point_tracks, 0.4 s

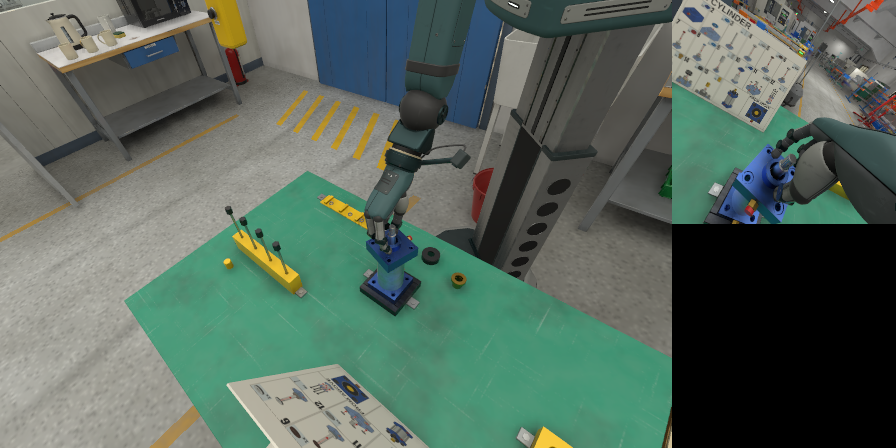R 104 29 606, 19 76 62, -79 50 -36, 16, tips 1 25 124, 29 66 125, 7 45 70. Base. Camera 645, -11 -68 -72
0: (383.1, 186.0, 0.531)
1: (396.1, 233.5, 0.612)
2: (382.4, 243.1, 0.599)
3: (0.001, 0.025, 0.124)
4: (0.029, 0.066, 0.125)
5: (0.007, 0.045, 0.070)
base: (0.000, 0.000, 0.000)

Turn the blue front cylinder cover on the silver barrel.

0: (383.5, 186.4, 0.532)
1: (397.3, 233.1, 0.614)
2: (381.6, 244.2, 0.599)
3: (0.015, 0.023, 0.124)
4: (0.015, 0.067, 0.125)
